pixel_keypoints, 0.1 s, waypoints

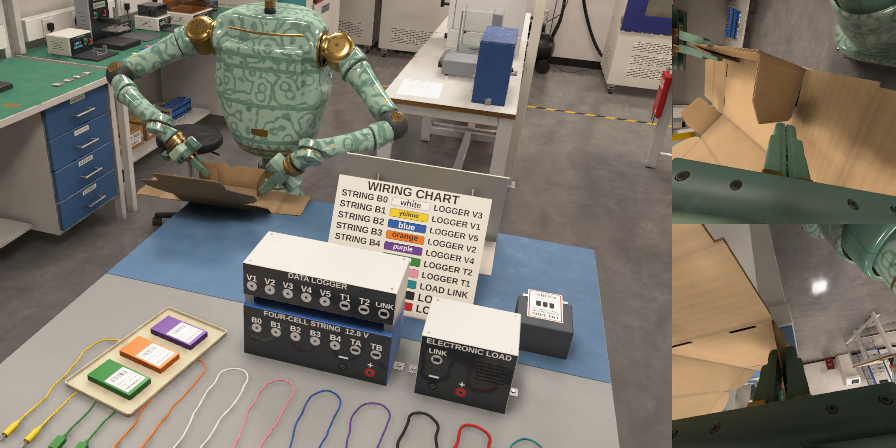R -417 -167 2108, 69 71 15, 27 -44 86, 7. L -223 -106 2010, -71 49 50, 65 73 21, 0. Base. Camera 893, 5 -88 -46

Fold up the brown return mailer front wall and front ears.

R344381500369423502372420498 L473422486448463476441453475 B500500500
